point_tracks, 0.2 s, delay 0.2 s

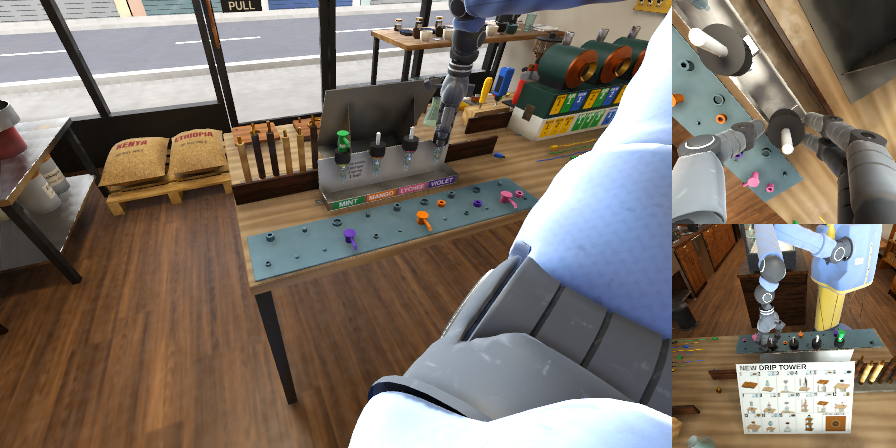R 330 -278 935, 0 72 69, 33 -65 68, 50, tips 0 -37 177, 15 36 178, -15 35 178. Base. Camera 1374, 0 -75 -66
0: (451.9, 94.0, 0.851)
1: (440.3, 138.6, 0.911)
2: (442.4, 128.5, 0.958)
3: (0.000, -0.037, 0.177)
4: (0.015, 0.036, 0.178)
5: (-0.015, 0.035, 0.178)
base: (0.000, 0.000, 0.000)

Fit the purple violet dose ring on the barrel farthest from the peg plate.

0: (454.5, 83.8, 0.832)
1: (442.5, 130.0, 0.892)
2: (444.5, 120.0, 0.939)
